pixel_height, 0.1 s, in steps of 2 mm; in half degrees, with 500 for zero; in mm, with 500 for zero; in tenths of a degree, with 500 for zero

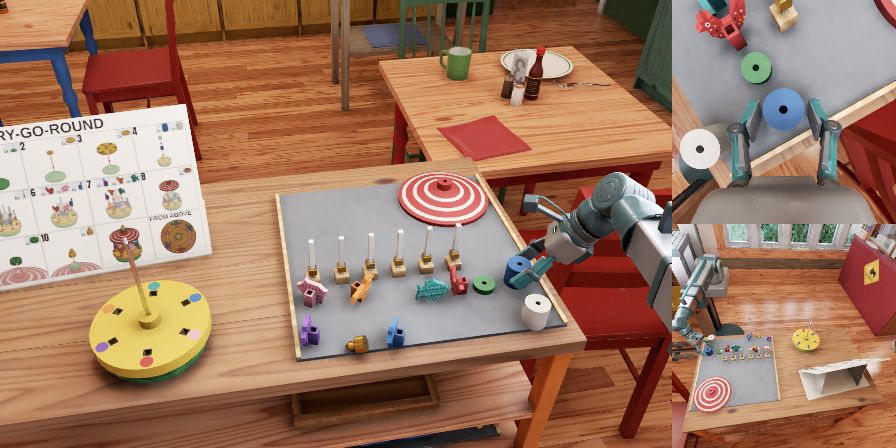R 338 759 795, -51 84 18, 33 0 94, 57. Base. Camera 1649, -1 63 78, 100 1 0

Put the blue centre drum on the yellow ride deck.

R520270444500500500500 B500500500
